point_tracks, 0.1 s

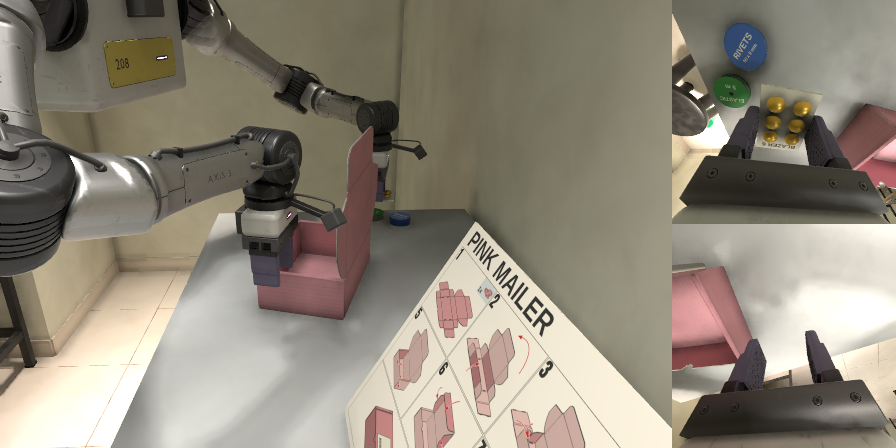R -93 66 745, 0 92 38, -22 37 -90, 50. L 94 -77 1176, 1 92 38, -16 38 -91, 57. Base. Camera 483, 0 -92 -38
0: (268.2, 190.8, 0.699)
1: (280.1, 256.8, 0.776)
2: (264.5, 278.2, 0.713)
10: (376.0, 140.2, 1.130)
11: (373.3, 195.9, 1.141)
12: (376.3, 185.4, 1.211)
base: (0.000, 0.000, 0.000)

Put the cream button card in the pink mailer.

0: (268.2, 190.8, 0.699)
1: (280.1, 256.9, 0.776)
2: (264.5, 278.2, 0.713)
10: (353.8, 139.3, 1.101)
11: (350.7, 196.1, 1.114)
12: (355.5, 185.8, 1.180)
